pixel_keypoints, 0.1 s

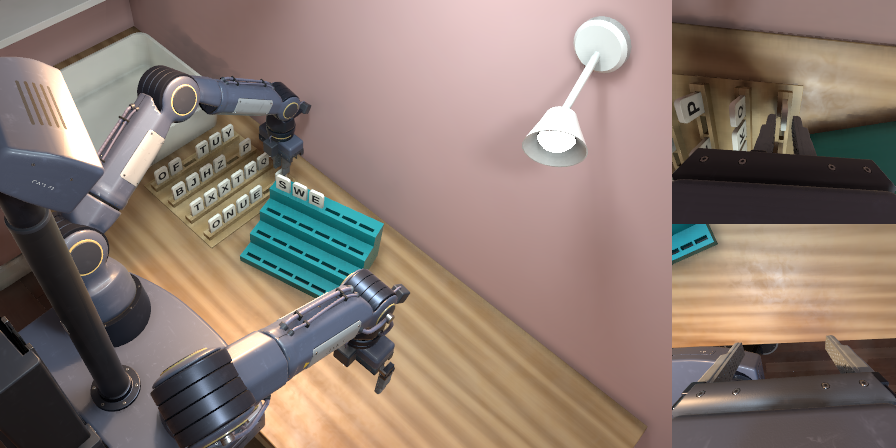R 31 243 1146, -6 60 80, 75 56 -36, 110. L -139 -146 1678, -6 59 80, 72 58 -38, 21. Base. Camera 1342, 6 -59 -80

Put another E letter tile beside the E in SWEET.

R523659500 L444371509 B500500500
